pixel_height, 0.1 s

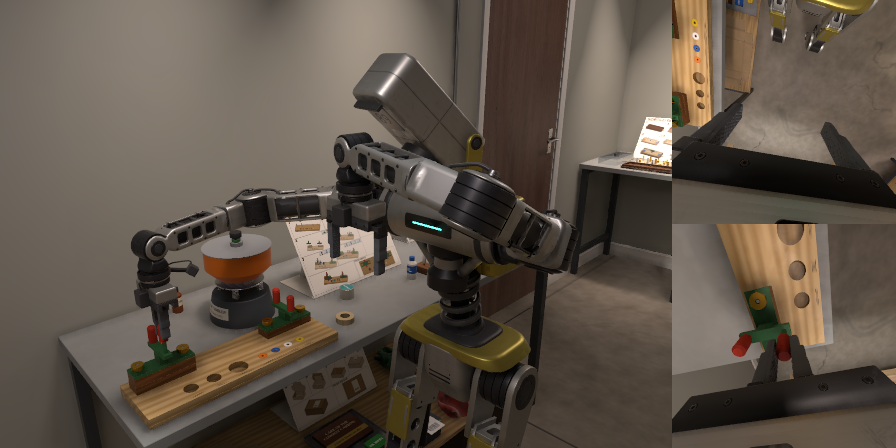R -413 601 1086, 0 100 0, 66 0 -75, 18. L 28 381 947, 0 100 0, 67 0 -74, 110. Base. Camera 773, -1 31 95, 100 3 0

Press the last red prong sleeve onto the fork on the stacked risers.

R162331170500500500482 L355258391 B500500500
